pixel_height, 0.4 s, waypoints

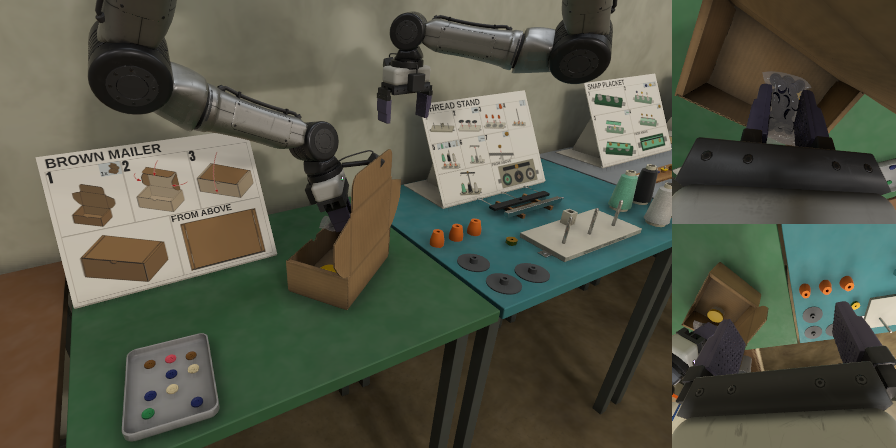R 154 242 974, 0 100 0, 89 0 46, 94. L 15 405 764, 34 94 -3, -9 0 -100, 26. Base. Camera 541, 0 48 88, 100 0 0

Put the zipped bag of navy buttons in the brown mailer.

R403113299500500500500 L352214129500521500499 B500500500
